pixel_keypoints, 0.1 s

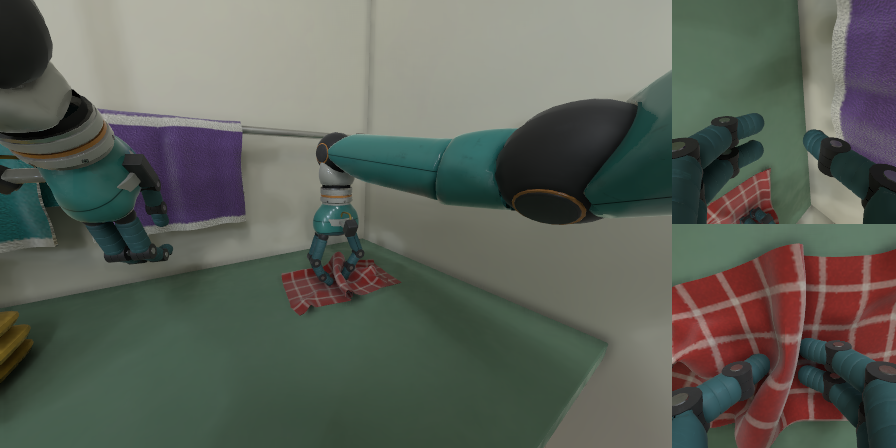R 0 102 464, 0 97 25, -93 9 -36, 20, tips 0 -19 145, 12 19 146, -12 18 146. L -244 12 310, -19 52 83, -20 -85 48, 29, tips 0 23 145, 12 -23 147, -12 -23 147. Base. Head -14 14. Camera 1088, 0 -97 -24

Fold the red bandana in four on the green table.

R499489501505573495494576507t500511497i500492498m500492498 L261417502324487504318538497t500500500i500500500m500500500 B500500500
